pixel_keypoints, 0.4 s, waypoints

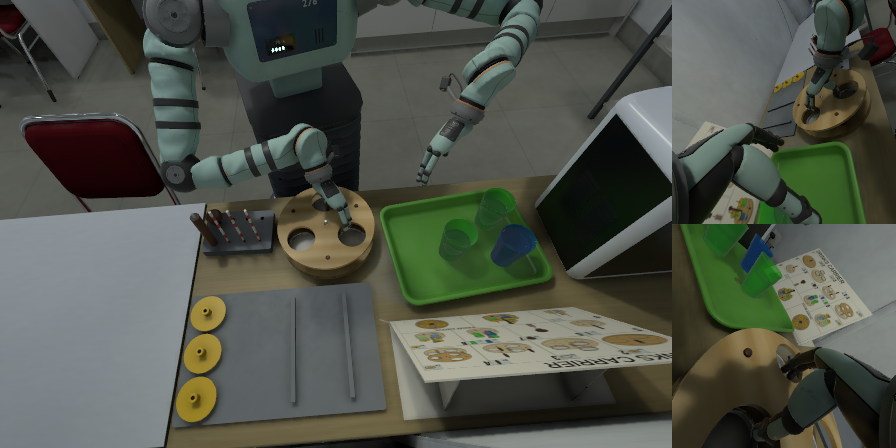R 1 -15 827, 1 64 77, 56 64 -53, 68, tips 13 -1 105, 19 80 105, 5 80 105. L 217 -129 721, 4 52 85, 65 -66 37, 81, tips 13 10 103, 18 -89 104, 3 -89 105. Base. Camera 756, -4 -53 -85

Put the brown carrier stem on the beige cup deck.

R497393382487438401510475389t500499500i500500500m500501500 L610349501608393501584433501t500500500i500500500 B500500500
